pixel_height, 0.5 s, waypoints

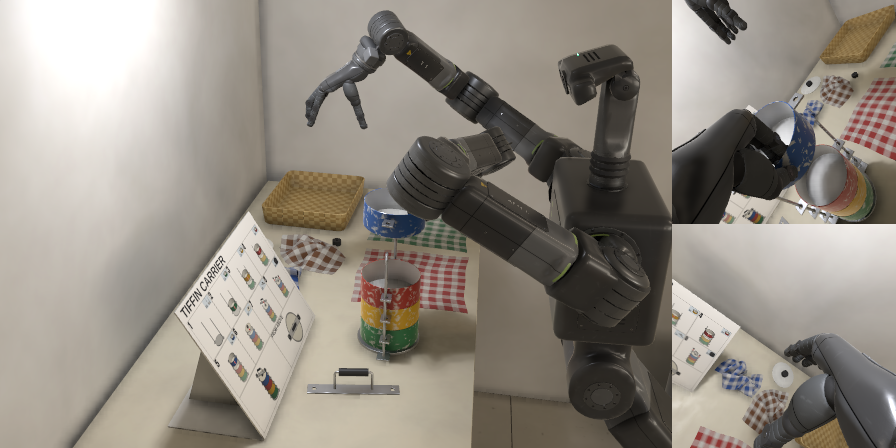R 2 499 1520, 0 100 0, -98 0 20, 96, tips 15 -12 123, 21 106 124, 4 106 125, -13 107 122, -28 104 102. L 179 632 1335, -18 98 9, 74 20 -64, 0, tips 17 -38 124, 22 -51 126, 6 -47 124, -12 -47 121, -27 -50 109. Base. Camera 954, 0 44 90, 100 0 0

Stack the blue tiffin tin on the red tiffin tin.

R336121455 L421234271496494494501t498465481i497522489m499508495r500503498l500502499 B500500500
